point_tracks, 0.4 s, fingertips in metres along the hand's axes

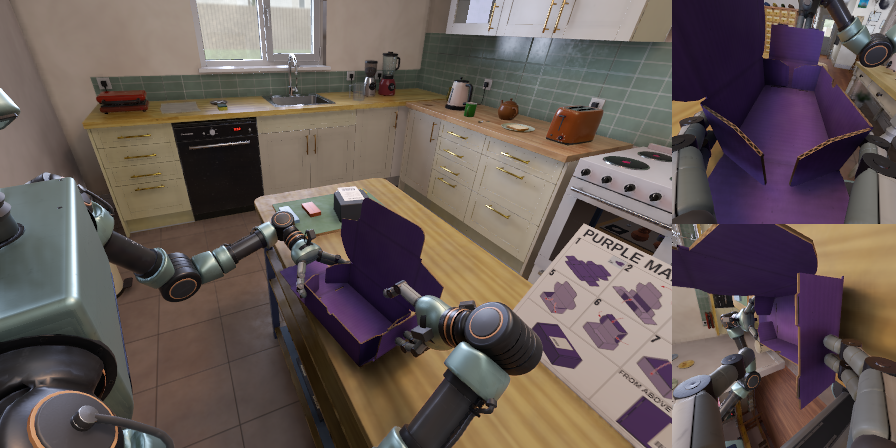R 119 176 630, -41 12 90, 33 94 3, 77, tips 0 -42 146, 12 51 147, -12 54 147. L -17 154 855, 60 63 -49, -76 27 -59, 126, tips 0 85 139, 12 -83 142, -12 -81 142. Base. Camera 1473, 3 -85 -52
0: (439.0, 322.7, 0.521)
1: (387.6, 289.6, 0.628)
2: (403.7, 336.1, 0.631)
3 thumb: (0.000, -0.042, 0.146)
4 index: (0.012, 0.051, 0.147)
5 middle: (-0.012, 0.054, 0.147)
10: (303.6, 250.6, 0.915)
11: (306.2, 291.7, 0.812)
12: (348.9, 271.2, 0.898)
13 thumb: (0.000, 0.085, 0.139)
14 index: (0.012, -0.083, 0.142)
15 middle: (-0.012, -0.081, 0.142)
base: (0.000, 0.000, 0.000)

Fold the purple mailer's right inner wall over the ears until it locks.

0: (438.9, 322.7, 0.522)
1: (387.5, 289.4, 0.629)
2: (403.7, 336.1, 0.631)
4 index: (0.012, 0.052, 0.147)
5 middle: (-0.012, 0.053, 0.147)
10: (303.6, 250.7, 0.914)
11: (306.2, 291.8, 0.812)
12: (348.9, 271.2, 0.898)
13 thumb: (0.000, 0.082, 0.142)
14 index: (0.012, -0.080, 0.144)
15 middle: (-0.012, -0.079, 0.143)
